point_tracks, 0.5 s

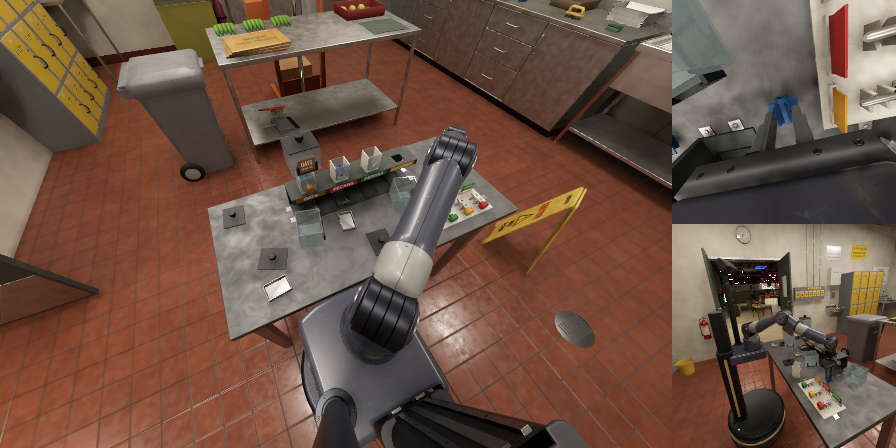R 404 -174 961, 0 55 83, 46 74 -49, 24. Base. Head -24 56. Camera 751, 0 -56 -83
0: (440.3, 160.6, 0.861)
1: (425.9, 179.2, 0.972)
2: (432.8, 185.9, 0.950)
base: (0.000, 0.000, 0.000)
head: (-0.411, 0.981)

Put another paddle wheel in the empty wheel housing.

0: (442.6, 154.3, 0.836)
1: (428.4, 174.5, 0.946)
2: (434.2, 180.6, 0.927)
head: (-0.410, 0.980)
